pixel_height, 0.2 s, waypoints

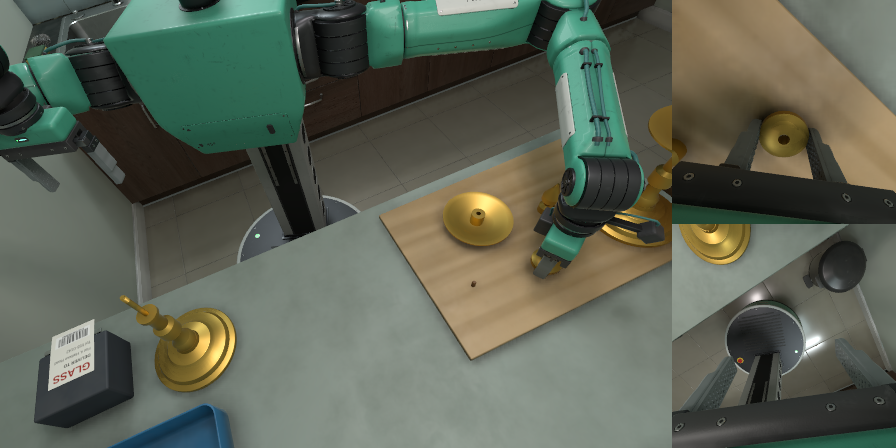R -477 375 409, 0 100 0, -100 0 -3, 110. L 310 616 332, -1 100 0, -62 0 -78, 50. Camera 642, -11 80 59, 99 13 0

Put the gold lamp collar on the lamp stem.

R082178267500500501500 L547259027500501500460
